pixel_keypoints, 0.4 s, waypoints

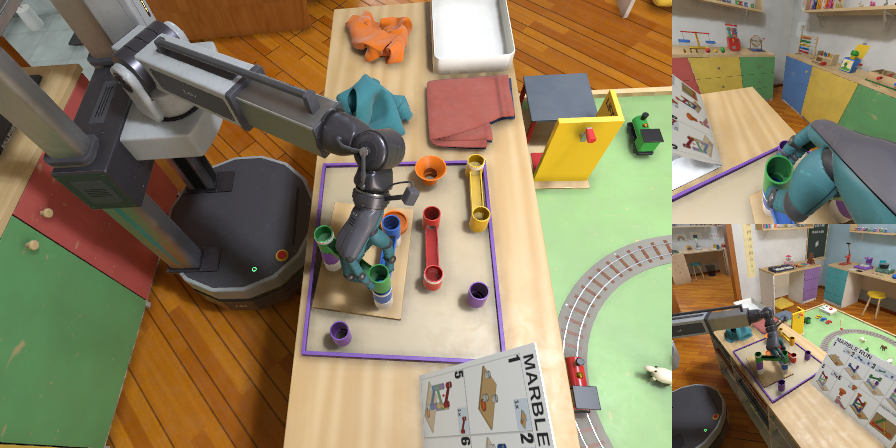R 75 93 799, 44 73 53, -81 57 -11, 31, tips 15 22 122, 24 69 123, 7 68 123, -8 29 64, -17 31 56. Base. Camera 1662, -14 -48 -87

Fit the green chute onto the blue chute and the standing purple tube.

R513505502548567502532584504t501515497i499492499m500493498r500500498l501500501
